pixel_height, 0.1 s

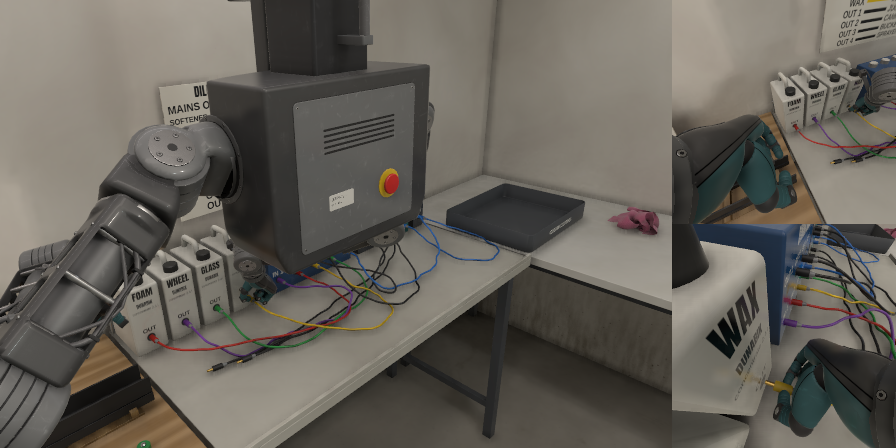R -270 756 1219, -49 87 9, 72 34 60, 2, tips 17 35 106, 18 58 107, 6 45 63, -10 43 55. L -434 541 812, 43 89 14, 62 -18 -77, 11, tips 17 -29 106, 17 -66 108, 7 -43 74, -10 -40 66. Base. Camera 789, -1 39 92, 100 3 0

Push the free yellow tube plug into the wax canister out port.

R248301034500500500498t502508496i502492495m500500500r500499500 L122321249500500500501t500500500i500500500m500500499r500500500 B500500500
